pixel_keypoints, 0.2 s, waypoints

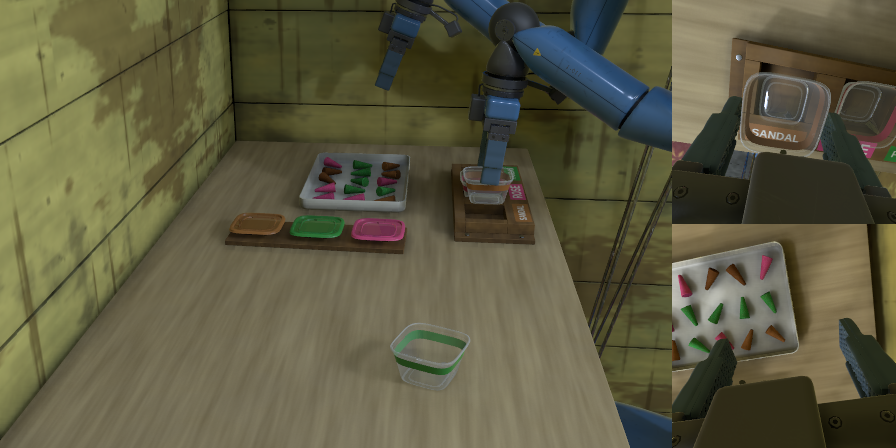R 96 -284 1589, -34 86 39, 11 -38 92, 94. L 245 -89 1324, -10 92 39, 11 -37 92, 73. Base. Camera 520, -1 -93 -38

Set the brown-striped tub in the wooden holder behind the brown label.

R571190500 L663320504649415502651441506 B500500500
